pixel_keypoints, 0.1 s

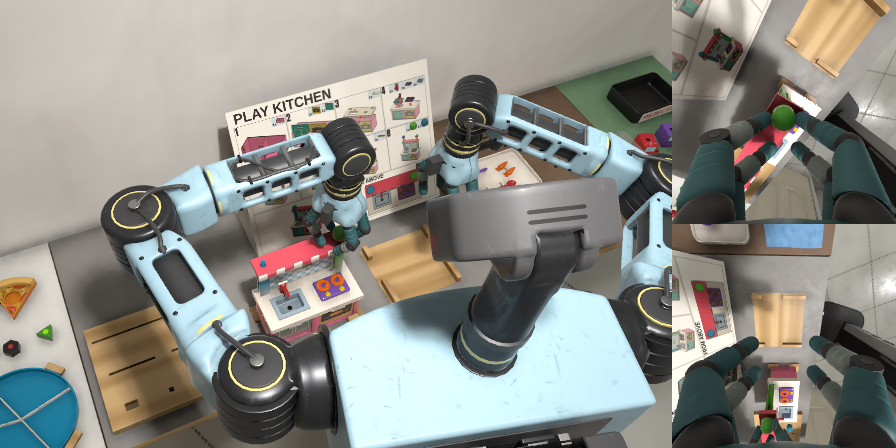R 187 -43 1162, -7 60 79, 46 73 -51, 51, tips 19 -34 130, 19 34 131, -19 34 131, -19 -34 131. L -1 23 1137, -8 60 80, 85 46 -26, 22, tips 19 18 131, 19 -20 131, -19 -15 131, -19 16 131. Base. Camera 1109, 7 -60 -80

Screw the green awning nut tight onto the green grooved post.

R620391500593438501617486499t500500500i500501500m500501500r500499500 L504452500505523502492514498t500485494i500523491m500519491r500481491 B500500500
